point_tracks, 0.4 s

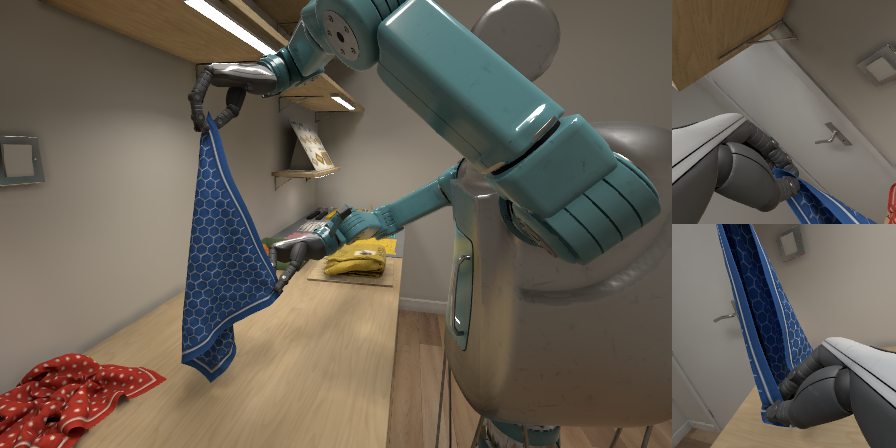R -114 112 614, -21 67 -71, -98 -10 19, 0, tips 15 39 126, 20 51 126, 3 50 126. L -209 -157 537, -35 93 -12, 64 33 69, 0, tips 15 -42 123, 21 -55 125, 4 -52 124. Base. Camera 1220, 1 -98 -22
0: (292.9, 237.9, 0.699)
1: (278.6, 284.6, 0.613)
2: (268.4, 283.1, 0.616)
3: (0.015, 0.039, 0.126)
4: (0.020, 0.051, 0.126)
5: (0.003, 0.050, 0.126)
10: (234.0, 61.1, 0.552)
11: (211.0, 129.0, 0.544)
12: (199.8, 122.4, 0.530)
13: (0.015, -0.042, 0.123)
14: (0.021, -0.055, 0.125)
15: (0.004, -0.052, 0.124)
base: (0.000, 0.000, 0.000)

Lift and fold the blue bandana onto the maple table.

0: (298.8, 229.9, 0.700)
1: (284.2, 277.3, 0.618)
2: (274.2, 275.8, 0.623)
3: (0.017, 0.058, 0.119)
4: (0.020, 0.039, 0.121)
5: (0.004, 0.044, 0.124)
10: (232.3, 63.2, 0.546)
11: (211.1, 133.0, 0.541)
12: (199.3, 126.6, 0.527)
13: (0.016, -0.050, 0.120)
14: (0.021, -0.049, 0.123)
15: (0.004, -0.051, 0.124)
